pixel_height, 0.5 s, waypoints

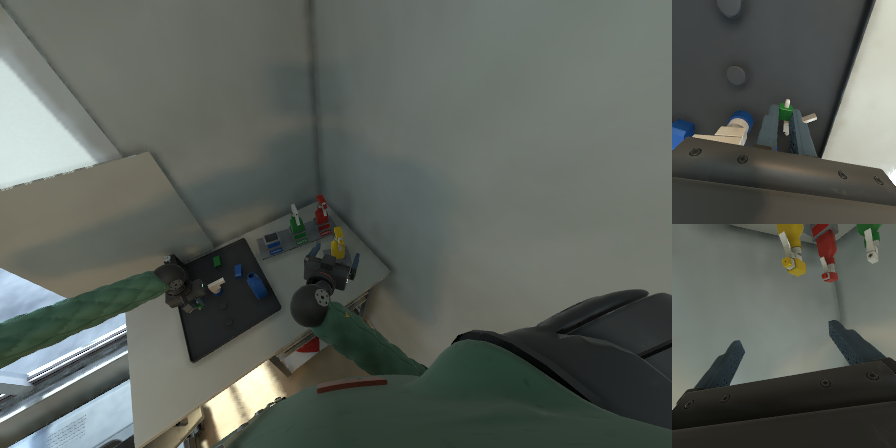R 6 553 374, 28 35 89, -95 0 30, 110. L -520 847 338, 0 100 1, -89 0 -45, 15. Base. Camera 901, 0 75 66, 100 0 0

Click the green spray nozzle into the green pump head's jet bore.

R336252348 L216283112499576500495 B500500500
